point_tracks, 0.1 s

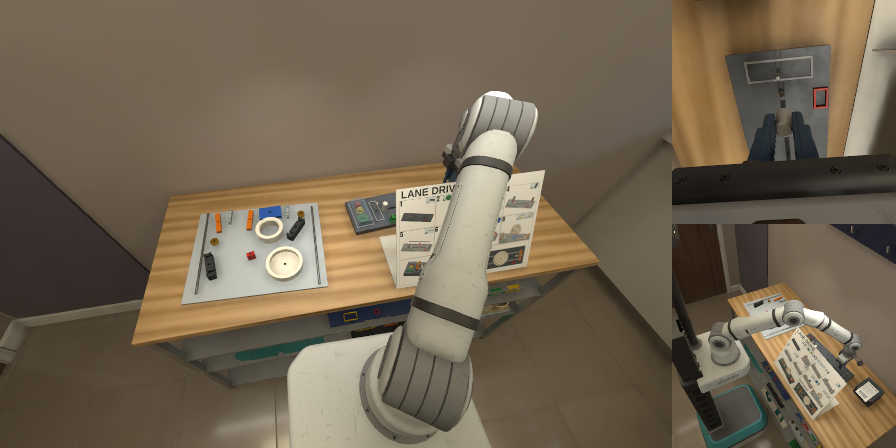R 391 -146 960, -1 63 78, 25 76 -60, 17. Base. Head -9 52. Camera 763, 0 -62 -78
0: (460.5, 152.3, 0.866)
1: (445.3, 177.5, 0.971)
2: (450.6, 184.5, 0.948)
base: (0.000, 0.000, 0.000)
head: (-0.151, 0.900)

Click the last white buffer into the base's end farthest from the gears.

0: (461.0, 157.4, 0.886)
1: (446.9, 182.2, 0.988)
2: (450.8, 187.5, 0.971)
head: (-0.154, 0.899)
